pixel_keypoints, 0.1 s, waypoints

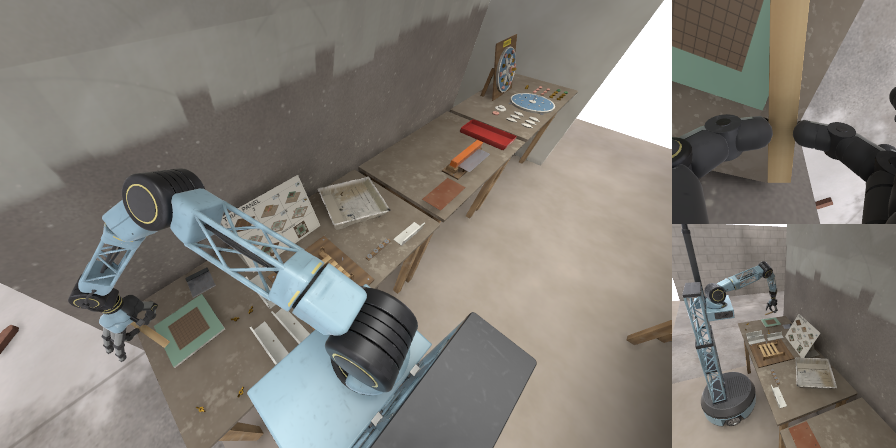R -708 377 939, -5 68 73, -45 64 -62, 16, tips 0 -22 158, 30 97 175, 0 18 160, -30 100 175. Base. Head -43 50. Camera 1082, 0 -64 -77

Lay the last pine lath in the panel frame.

R322608535339626527338634536t500508496i500497501m500488494r500497501 B500500500 E503500
